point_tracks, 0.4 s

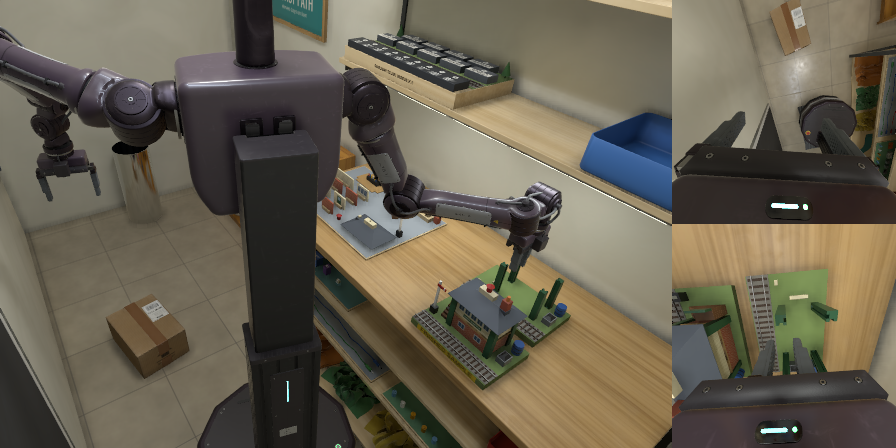R 485 106 1242, -5 80 60, 80 -32 50, 25. L -728 -85 1294, -5 81 59, 95 -14 28, 110. Base. Camera 941, 5 -80 -59
0: (530.6, 227.1, 1.171)
1: (511.6, 266.0, 1.231)
2: (521.9, 259.7, 1.254)
10: (60.1, 153.7, 1.223)
11: (98.5, 189.5, 1.312)
12: (46.7, 195.4, 1.276)
base: (0.000, 0.000, 0.000)

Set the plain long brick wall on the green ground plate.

0: (530.6, 226.1, 1.172)
1: (511.8, 264.8, 1.233)
2: (522.6, 258.8, 1.255)
10: (59.9, 153.8, 1.219)
11: (98.4, 189.6, 1.308)
12: (46.5, 195.5, 1.272)
